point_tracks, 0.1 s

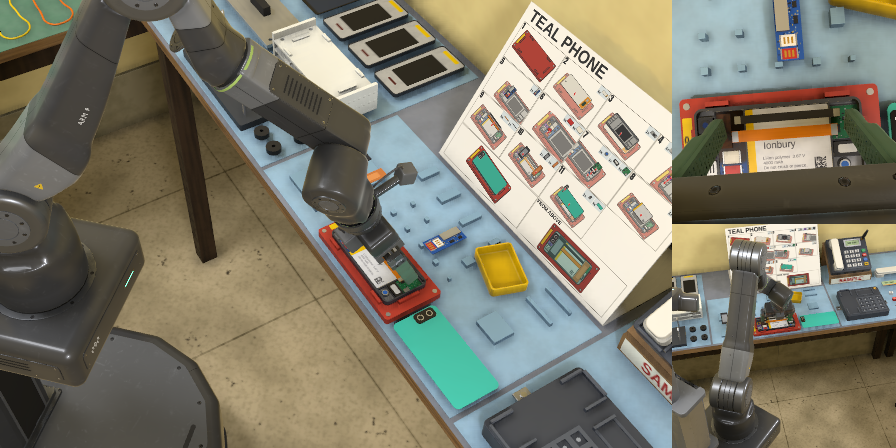R 79 39 1348, 36 42 83, 51 65 -56, 110. Base. Camera 1087, 0 -65 -76
0: (360.1, 214.6, 1.249)
1: (364.3, 220.7, 1.384)
2: (410.3, 277.3, 1.312)
base: (0.000, 0.000, 0.000)

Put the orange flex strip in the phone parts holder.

0: (359.9, 214.9, 1.247)
1: (364.2, 220.8, 1.382)
2: (410.3, 277.7, 1.310)
